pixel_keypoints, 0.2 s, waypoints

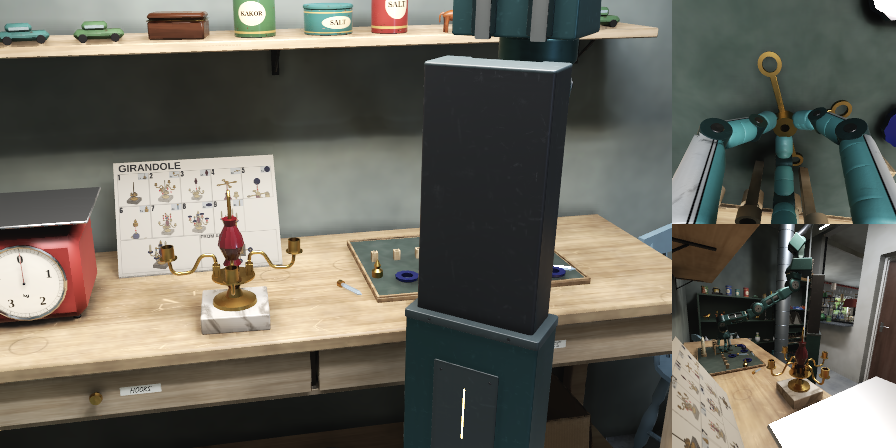R 409 70 1952, 1 94 33, -99 -4 13, 17, tips 0 -17 152, 16 9 151, -13 7 151. Base. Camera 761, -1 -94 -34

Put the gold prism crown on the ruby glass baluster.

R654466497657530498648529497t500515492i481489489m517490489 B500500500
